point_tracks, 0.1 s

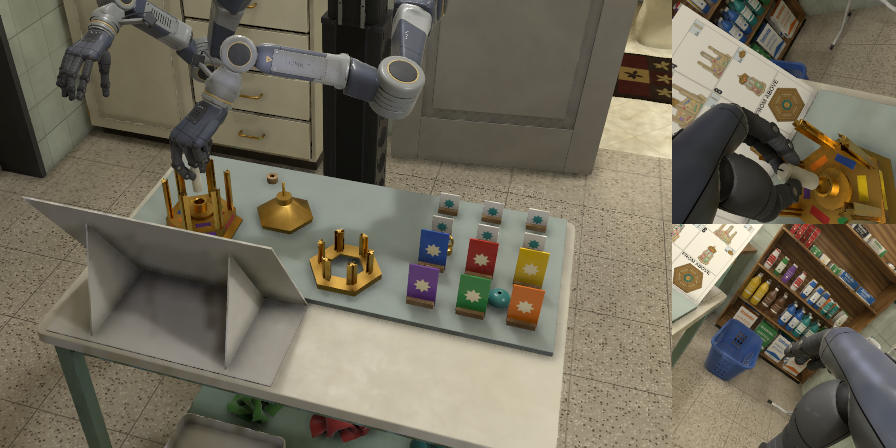R -536 -287 1642, -11 96 25, -23 21 -95, 96, tips 15 -12 123, 21 106 124, 4 106 125, -13 107 122, -28 104 102. L -269 -105 1434, 2 81 59, 75 -40 52, 10, tips 15 -34 124, 24 -60 125, 7 -59 125, -11 -43 56, -22 -41 51. Base. Camera 1813, 1 -78 -63
0: (92.8, 36.3, 1.613)
1: (104.8, 91.0, 1.698)
2: (76.2, 93.6, 1.587)
3: (0.015, -0.012, 0.123)
4: (0.021, 0.106, 0.124)
5: (0.004, 0.106, 0.125)
6: (-0.013, 0.107, 0.122)
7: (-0.028, 0.104, 0.102)
10: (186.0, 112.5, 1.363)
11: (201.1, 165.7, 1.441)
12: (187.7, 171.3, 1.426)
13: (0.015, -0.034, 0.124)
14: (0.024, -0.060, 0.125)
15: (0.007, -0.059, 0.125)
16: (-0.011, -0.043, 0.056)
17: (-0.022, -0.041, 0.051)
base: (0.000, 0.000, 0.000)

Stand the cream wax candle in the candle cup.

0: (92.8, 36.3, 1.613)
1: (104.8, 91.0, 1.698)
2: (76.2, 93.6, 1.588)
10: (187.1, 119.8, 1.373)
11: (199.9, 173.2, 1.449)
12: (191.0, 177.0, 1.438)
13: (0.016, -0.045, 0.120)
14: (0.022, -0.054, 0.123)
15: (0.007, -0.055, 0.123)
16: (-0.010, -0.042, 0.056)
